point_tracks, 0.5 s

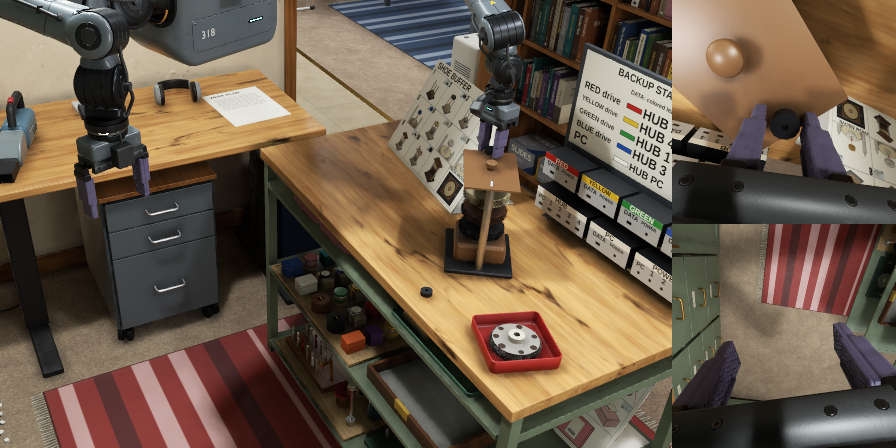R -376 -45 1352, -3 84 54, 67 -38 64, 94. L 365 -178 1858, -4 84 54, -58 -46 67, 36. Base. Camera 1099, 3 -84 -54
0: (107.3, 133.9, 1.287)
1: (87.0, 209.4, 1.316)
2: (143.3, 185.3, 1.389)
10: (497.4, 100.6, 1.793)
11: (481.5, 143.0, 1.877)
12: (498.6, 152.3, 1.839)
base: (0.000, 0.000, 0.000)

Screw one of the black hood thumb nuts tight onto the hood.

10: (497.1, 100.5, 1.794)
11: (478.0, 147.5, 1.857)
12: (501.4, 147.7, 1.860)
